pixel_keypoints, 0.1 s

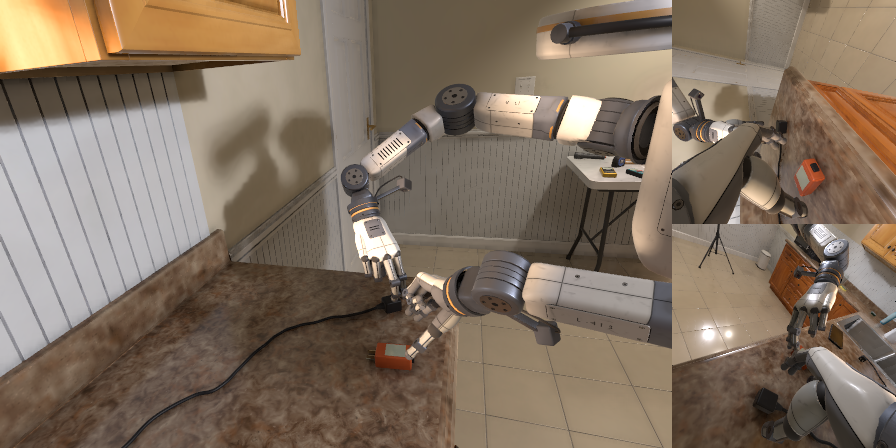R 111 120 774, 16 91 38, 23 34 -91, 78, tips 15 0 124, 24 93 125, 6 93 125, -10 40 66, -22 39 59. L 131 179 631, -53 72 45, -23 38 -89, 86, tips 15 4 125, 24 -97 125, 6 -98 125, -10 -40 66, -21 -39 60. Camera 478, -8 -92 -37

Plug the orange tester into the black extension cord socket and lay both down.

R546506499544569496560602503t500500500i500501500m500500500r500500499l500500500 L625588500575688504578630497t500500500i500500500m500500500r499500500l500500500
